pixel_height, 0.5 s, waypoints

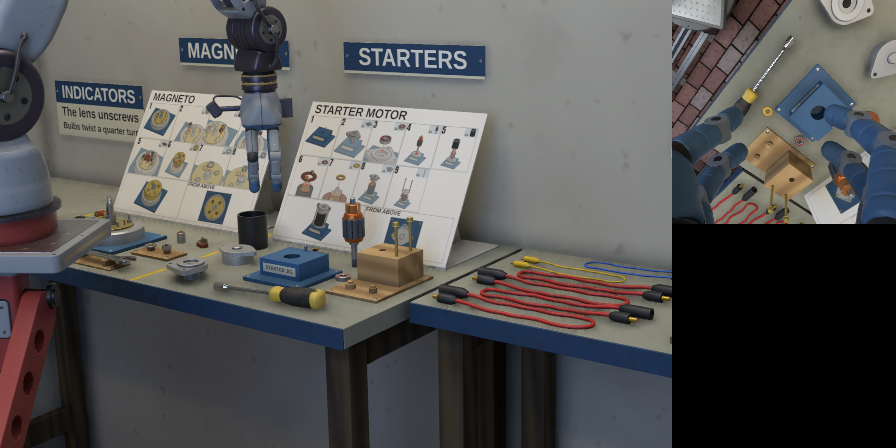R -135 375 1865, 0 100 0, -9 0 100, 69, tips 18 -43 147, 18 43 147, -18 43 147, -18 -43 147. Base. Camera 573, -1 24 97, 100 4 0

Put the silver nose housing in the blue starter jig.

R214179185500414501501t500500500i500500500m500500500r500500500 B500500500
